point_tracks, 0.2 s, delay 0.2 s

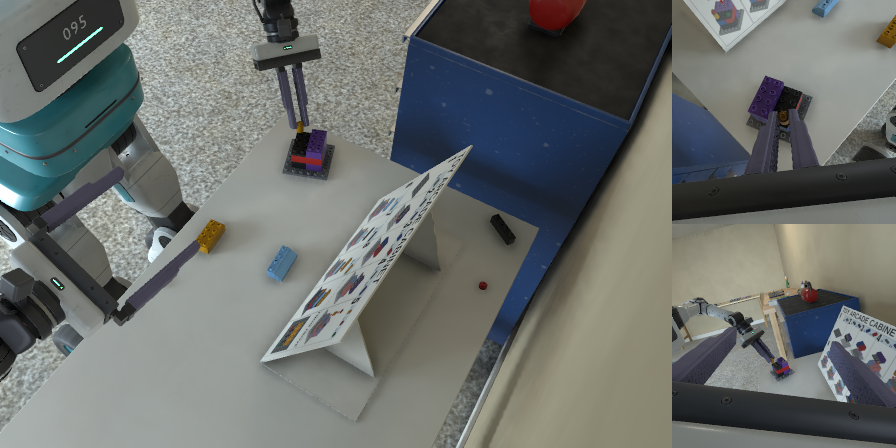R -241 -13 850, 59 -60 53, 72 69 -1, 128. L -77 -212 1343, 16 92 36, -94 26 -23, 14. Base. Camera 1824, 4 -57 -82
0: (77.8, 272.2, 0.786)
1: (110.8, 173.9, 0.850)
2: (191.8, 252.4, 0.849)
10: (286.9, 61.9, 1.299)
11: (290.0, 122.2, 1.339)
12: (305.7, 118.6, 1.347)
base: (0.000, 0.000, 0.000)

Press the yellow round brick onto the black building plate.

0: (77.8, 272.0, 0.786)
1: (110.8, 173.7, 0.850)
2: (191.9, 252.2, 0.849)
10: (287.3, 64.5, 1.306)
11: (293.9, 123.5, 1.348)
12: (303.0, 121.4, 1.352)
